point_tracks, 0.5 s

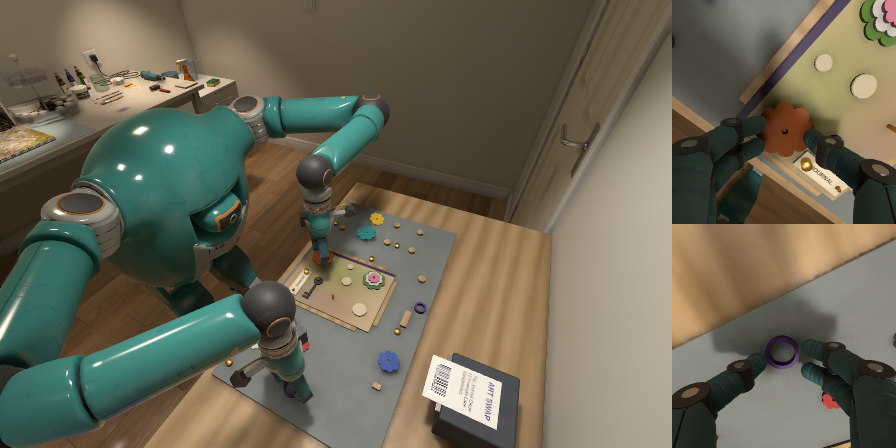R -82 286 587, 3 74 67, -64 -50 58, 30, tips 0 -24 146, 12 23 147, -12 23 147. L -35 71 801, 4 74 67, 21 65 -73, 33, tips 0 26 145, 12 -24 146, -12 -25 147. Base. Camera 641, -3 -74 -67
0: (280.4, 348.6, 0.507)
1: (297.8, 391.3, 0.573)
2: (282.5, 369.9, 0.602)
3: (0.000, -0.024, 0.146)
4: (0.012, 0.023, 0.147)
5: (-0.012, 0.023, 0.147)
10: (317.4, 215.0, 0.721)
11: (322.8, 259.4, 0.782)
12: (319.1, 244.0, 0.821)
13: (0.000, 0.026, 0.145)
14: (0.012, -0.024, 0.146)
15: (-0.012, -0.025, 0.147)
base: (0.000, 0.000, 0.000)

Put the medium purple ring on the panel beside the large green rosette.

0: (280.9, 350.0, 0.511)
1: (295.9, 389.3, 0.580)
2: (284.9, 373.9, 0.601)
3: (0.000, -0.016, 0.146)
4: (0.012, 0.014, 0.147)
5: (-0.012, 0.015, 0.147)
10: (318.0, 220.5, 0.732)
11: (322.7, 261.6, 0.799)
12: (320.0, 250.4, 0.827)
13: (0.000, 0.021, 0.144)
14: (0.012, -0.022, 0.145)
15: (-0.012, -0.021, 0.146)
